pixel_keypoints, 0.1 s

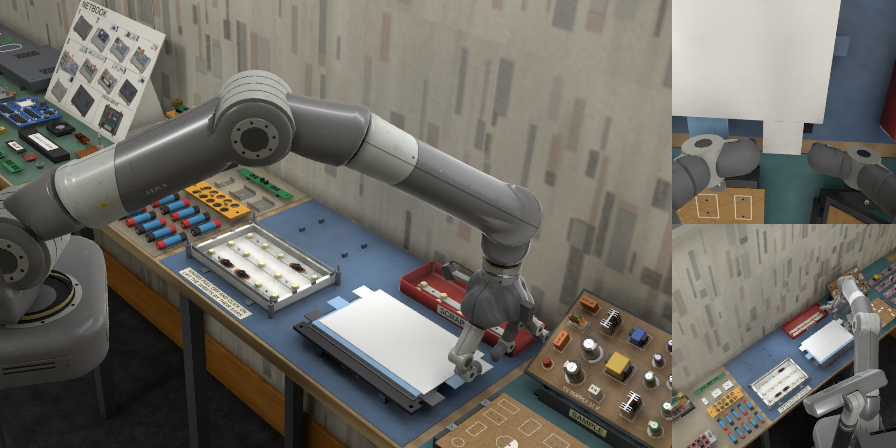R 240 227 1338, -4 86 50, 73 -32 60, 33, tips 0 -29 158, 30 125 157, 0 27 160, -30 122 159. Base. Camera 899, 3 -86 -50

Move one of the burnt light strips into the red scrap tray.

R658607495t500499500i500500500m500501500r500503497 B500500500
